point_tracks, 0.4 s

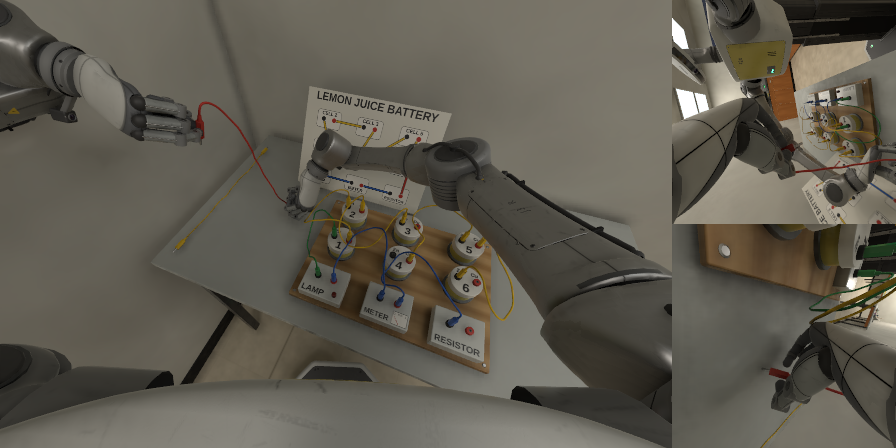R -149 -62 766, -76 17 63, 4 98 -21, 12, tips 16 31 122, 18 71 124, 6 47 80, -11 44 71. L -232 -162 411, 71 -6 70, -54 -68 49, 0, tips 18 -40 122, 19 -62 124, 7 -47 72, -11 -46 64. Base. Camera 616, 0 -59 -81
0: (314.5, 194.3, 0.690)
1: (287.7, 198.6, 0.769)
2: (287.8, 208.4, 0.763)
3: (0.016, 0.031, 0.122)
4: (0.018, 0.071, 0.124)
5: (0.006, 0.047, 0.080)
6: (-0.011, 0.044, 0.071)
10: (100.1, 108.4, 0.327)
11: (196.9, 124.9, 0.416)
12: (200.0, 130.6, 0.406)
13: (0.018, -0.040, 0.122)
14: (0.019, -0.062, 0.124)
15: (0.007, -0.047, 0.072)
16: (-0.011, -0.046, 0.064)
base: (0.000, 0.000, 0.000)

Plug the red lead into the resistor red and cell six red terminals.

0: (313.1, 195.4, 0.695)
1: (286.8, 199.4, 0.774)
2: (286.8, 209.3, 0.768)
3: (0.017, 0.031, 0.122)
4: (0.017, 0.071, 0.124)
10: (100.4, 108.3, 0.327)
11: (197.1, 124.8, 0.416)
12: (200.2, 130.5, 0.406)
13: (0.018, -0.044, 0.121)
14: (0.019, -0.058, 0.122)
15: (0.007, -0.048, 0.071)
16: (-0.011, -0.046, 0.063)
